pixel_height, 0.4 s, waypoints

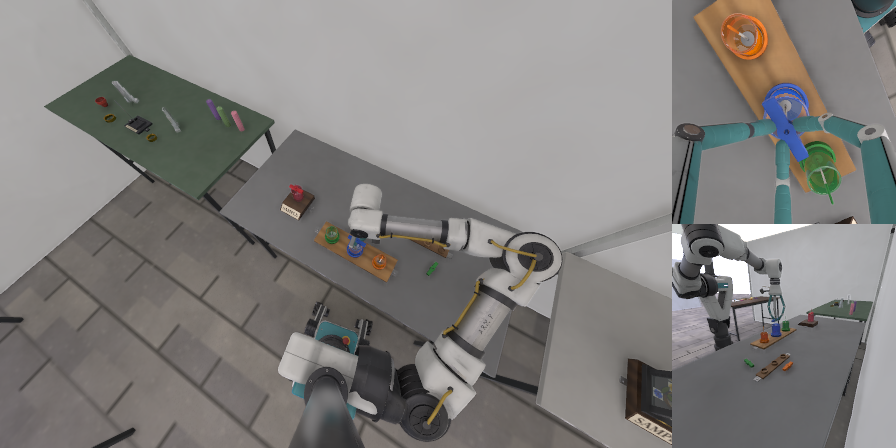R 80 820 313, 0 100 0, -100 0 0, 18, tips 0 -16 198, 15 8 199, -12 5 198. Base. Camera 944, 0 91 42, 100 0 0

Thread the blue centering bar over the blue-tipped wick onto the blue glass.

R356241100500500499486t500503499i494497498m504500499 B500500500
